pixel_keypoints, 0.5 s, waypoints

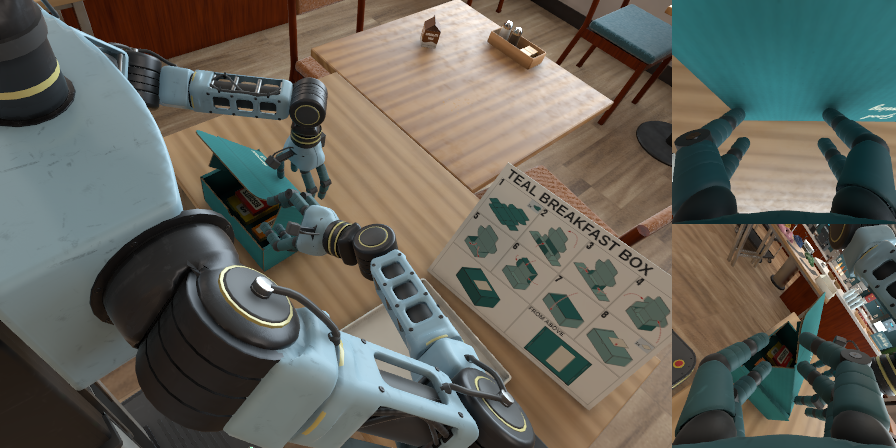R -106 -15 839, -77 -27 58, 27 -96 -9, 30, tips 18 -23 131, 19 23 131, -19 23 131, -19 -23 131. L -76 -88 1014, -12 59 80, -64 -66 39, 80, tips 19 48 132, 19 -48 131, -19 -48 131, -19 48 131. Base. Camera 899, 11 -59 -80

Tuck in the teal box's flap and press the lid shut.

R480490514428484510436446513t500500500i500500500m500501500r500500500 L467379501452419499478459502t500500499i500500500m500500500r500500500 B500500500
